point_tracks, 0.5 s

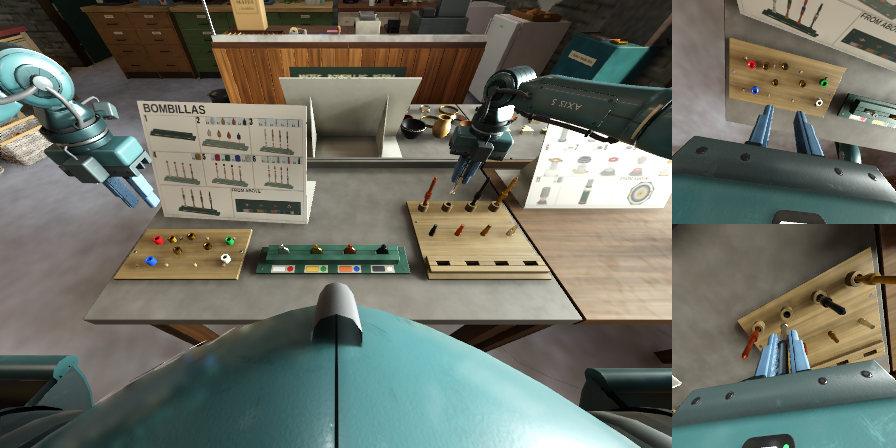R 320 -119 575, 0 64 77, 97 19 -16, 14. L -377 -47 434, -1 64 77, 100 0 0, 30. Base. Head 0 50. Camera 492, 0 -64 -77
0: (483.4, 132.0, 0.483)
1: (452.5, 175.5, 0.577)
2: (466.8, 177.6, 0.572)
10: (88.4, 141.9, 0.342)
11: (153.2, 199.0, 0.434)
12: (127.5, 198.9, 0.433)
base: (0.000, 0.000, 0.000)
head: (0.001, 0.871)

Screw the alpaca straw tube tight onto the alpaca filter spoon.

0: (445.3, 125.2, 0.432)
1: (420.2, 174.7, 0.526)
2: (432.5, 176.0, 0.522)
10: (88.7, 142.0, 0.342)
11: (153.5, 199.0, 0.434)
12: (127.6, 198.9, 0.434)
